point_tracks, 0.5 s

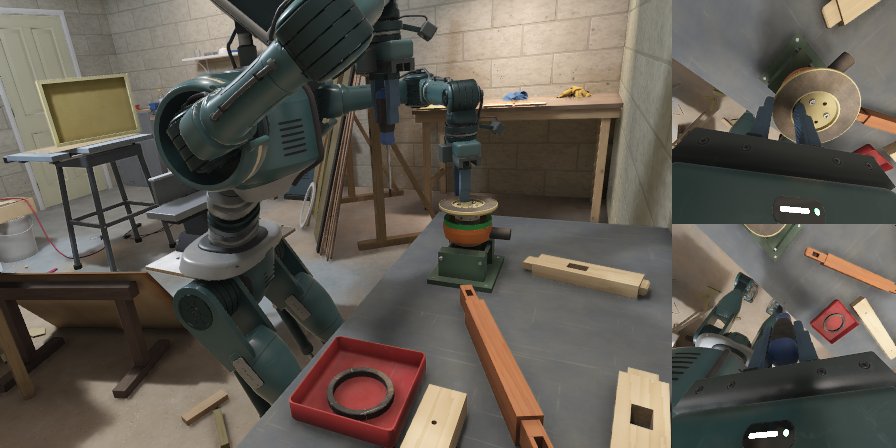R 89 -190 777, 10 93 34, 48 26 -84, 28. L 276 -66 965, 10 93 35, 3 35 -94, 29. Base. Camera 1227, -10 -93 -34
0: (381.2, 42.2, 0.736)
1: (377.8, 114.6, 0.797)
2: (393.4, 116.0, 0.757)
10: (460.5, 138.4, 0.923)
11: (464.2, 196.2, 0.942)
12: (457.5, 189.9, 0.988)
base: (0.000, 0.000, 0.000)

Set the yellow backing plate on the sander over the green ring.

0: (381.2, 42.0, 0.735)
1: (382.0, 114.8, 0.785)
2: (388.6, 115.4, 0.768)
10: (460.9, 140.6, 0.924)
11: (462.1, 196.3, 0.957)
12: (459.3, 193.6, 0.976)
